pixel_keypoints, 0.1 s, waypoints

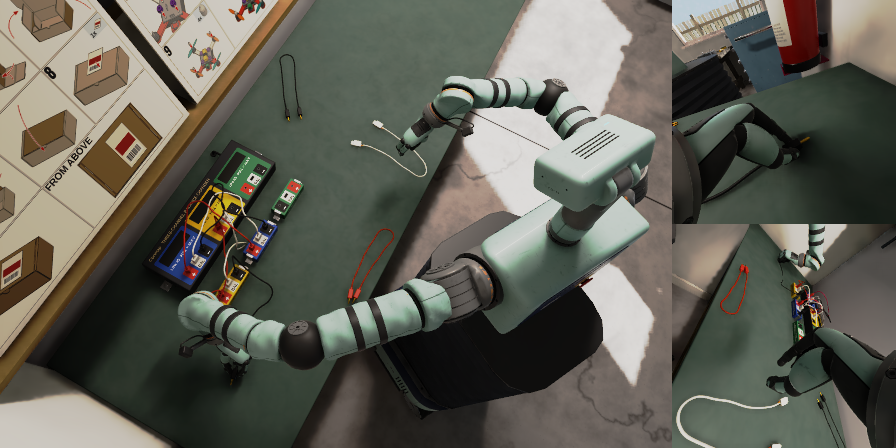R 184 -190 1377, -12 30 95, -85 47 -26, 10, tips 12 23 105, 13 56 106, 6 36 62. L -239 351 1266, -19 74 65, -96 -27 2, 2, tips 13 -29 104, 13 -49 106, 6 -37 53. Base. Camera 1333, 8 -37 -93

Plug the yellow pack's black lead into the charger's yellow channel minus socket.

R583356500576384500564394499t499500501i500500500m500500500 L400668486397714487403715487t501492497i501507497m500500500 B500500500
